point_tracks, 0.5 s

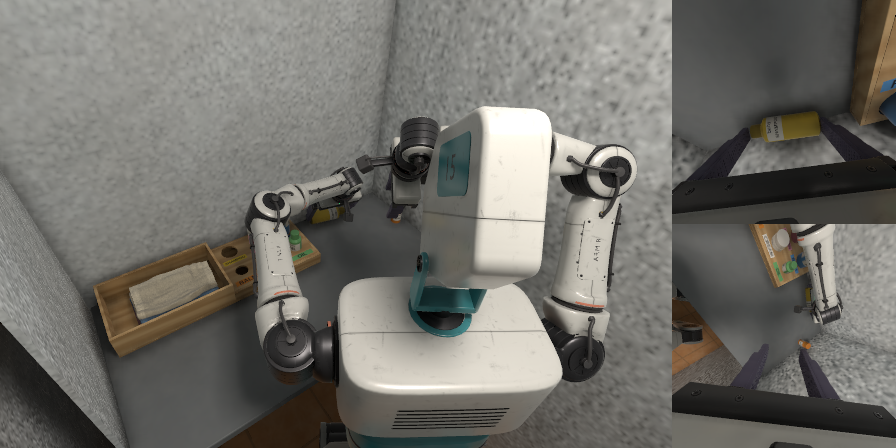R 127 -54 871, -3 32 95, 1 -95 32, 57. L -26 -39 1297, -24 30 92, -92 23 -32, 128. Base. Camera 1666, 4 -75 -66
0: (401.6, 176.4, 0.757)
1: (391.7, 215.3, 0.859)
2: (390.6, 183.8, 0.883)
10: (336.0, 198.4, 1.186)
11: (306.5, 216.2, 1.273)
12: (347.2, 206.5, 1.321)
base: (0.000, 0.000, 0.000)

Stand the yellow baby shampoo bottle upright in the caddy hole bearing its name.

0: (401.6, 176.2, 0.758)
1: (391.7, 215.2, 0.859)
2: (390.6, 183.8, 0.883)
10: (335.0, 199.6, 1.196)
11: (305.9, 217.2, 1.283)
12: (346.4, 207.5, 1.330)
